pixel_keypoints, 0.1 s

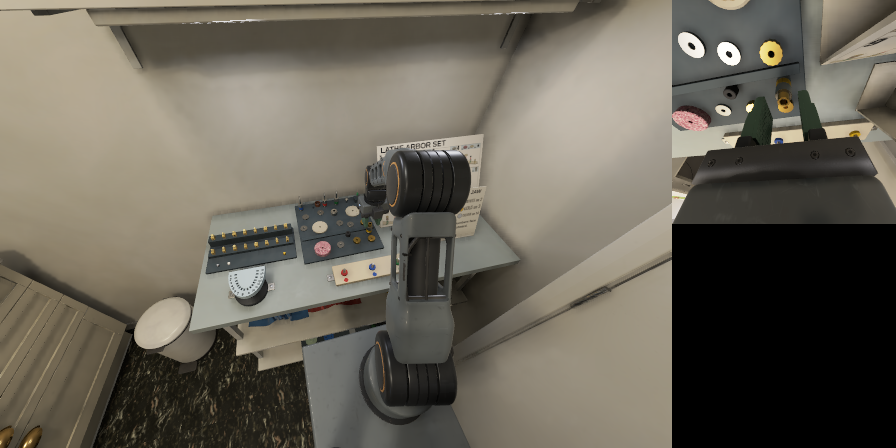R 125 -12 801, 0 67 75, 97 -17 15, 34. Base. Camera 664, 0 -67 -75

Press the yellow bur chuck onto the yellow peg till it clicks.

R538458511 B500500500
